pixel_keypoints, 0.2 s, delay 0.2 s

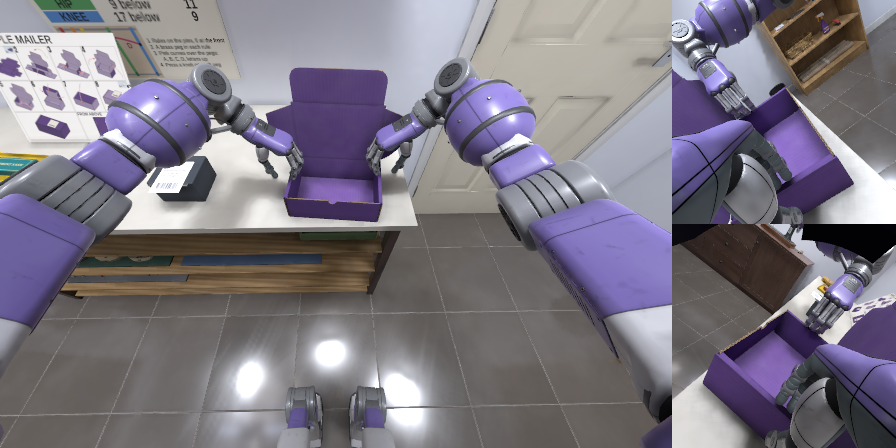R 131 -142 582, -1 56 83, -100 6 -5, 29, tips 15 26 124, 21 70 126, 4 69 125, -13 69 122. L -135 -127 572, 3 56 83, -100 -2 5, 29, tips 15 -25 124, 20 -71 126, 5 -67 124, -12 -69 121. Base. Head 0 56. Camera 492, 0 -56 -83

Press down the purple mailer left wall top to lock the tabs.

R558351530555413525541414525t500500500i500500499m499499501 L436364521436426516458426520t500500500i501502499m499496504r500500500 B500500500
